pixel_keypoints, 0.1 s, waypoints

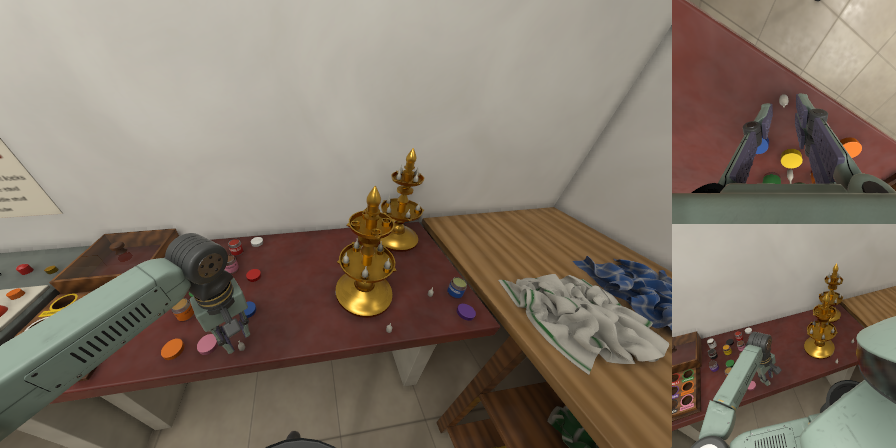R -230 256 515, 0 81 58, -77 37 -52, 29. Base. Camera 566, 0 -82 -58

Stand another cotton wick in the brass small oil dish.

R389631541 B500500500
